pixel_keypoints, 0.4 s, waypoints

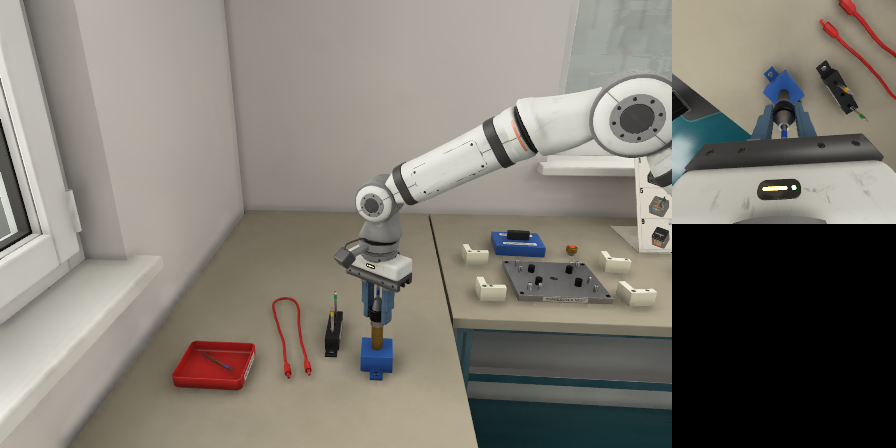R 76 164 884, 1 92 38, -76 -24 60, 29. Camera 603, -2 -92 -38

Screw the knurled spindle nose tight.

R543543500542635507539626494
